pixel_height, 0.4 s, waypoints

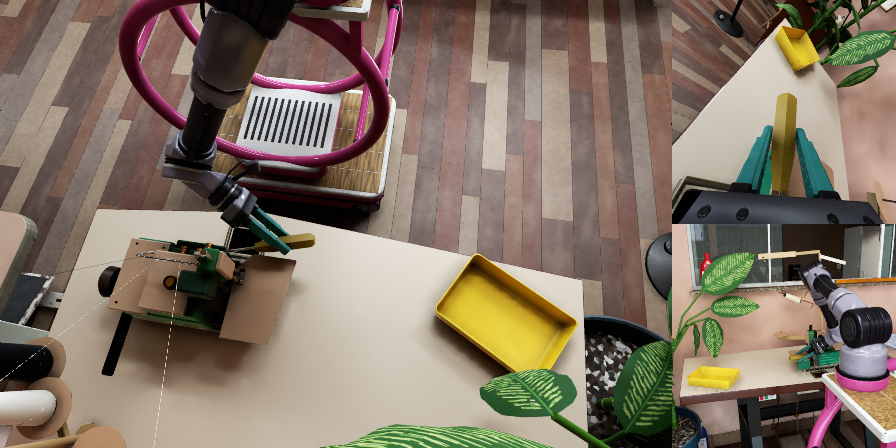R -159 853 308, 69 56 -47, 0 -64 -77, 33. Camera 964, -6 92 38, 100 6 0

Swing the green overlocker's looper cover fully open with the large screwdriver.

R281231106500500500467
